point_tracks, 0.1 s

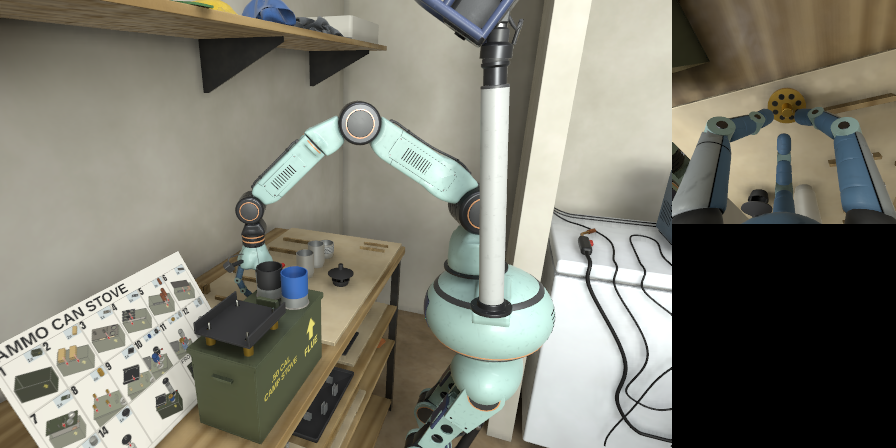R -219 193 1171, 0 94 34, -40 -31 86, 29, tips 0 -22 147, 19 11 146, -19 11 146. Base. Camera 659, 0 -94 -34
0: (253.6, 252.8, 1.130)
1: (258.5, 296.4, 1.150)
2: (254.4, 288.5, 1.192)
3: (0.000, -0.022, 0.147)
4: (0.019, 0.011, 0.146)
5: (-0.019, 0.011, 0.146)
base: (0.000, 0.000, 0.000)

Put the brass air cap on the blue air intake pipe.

0: (253.2, 254.8, 1.132)
1: (257.7, 298.3, 1.152)
2: (253.6, 290.2, 1.194)
4: (0.020, 0.012, 0.146)
